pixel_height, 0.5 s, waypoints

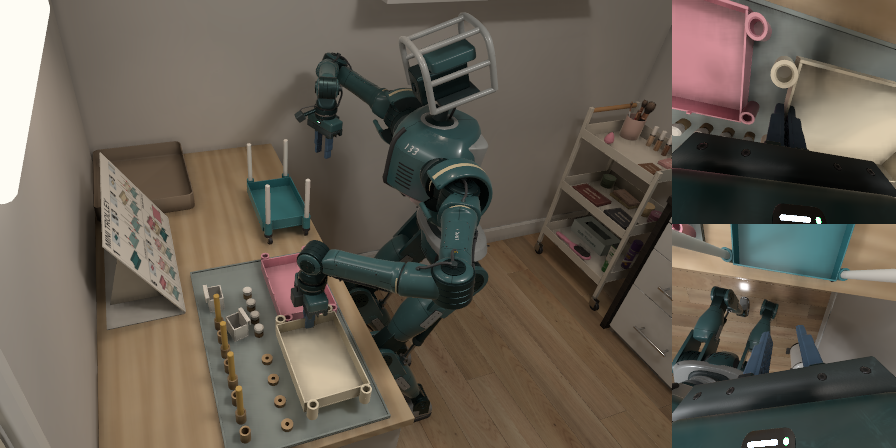R 13 826 1427, -1 100 0, -66 0 75, 34. L -3 976 863, -2 100 0, 36 1 -93, 3. Base. Camera 1049, 4 61 79, 100 -7 0

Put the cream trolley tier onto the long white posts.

R322150223 L308307122499500500497 B500500500
